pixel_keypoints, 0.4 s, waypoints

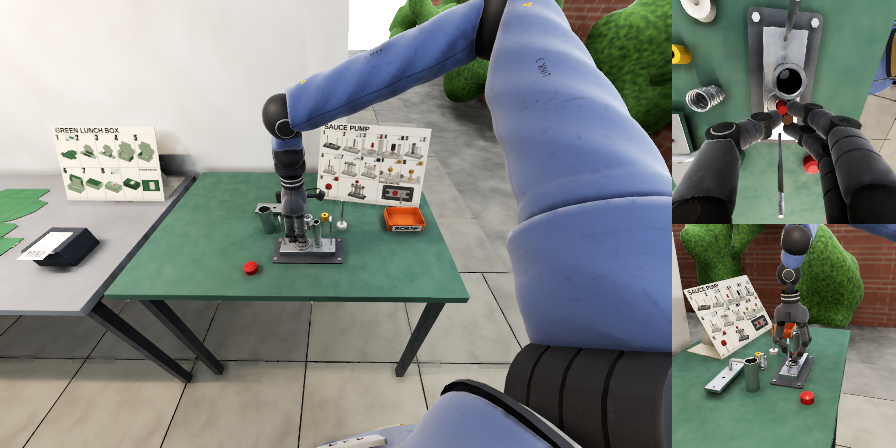R -114 32 753, 0 77 64, -1 64 -77, 2, tips 0 -13 176, 15 12 178, -15 10 178. Camera 609, 0 -74 -67

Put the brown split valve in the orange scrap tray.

R458471508462516502462520512t500505498i500495498m500497499
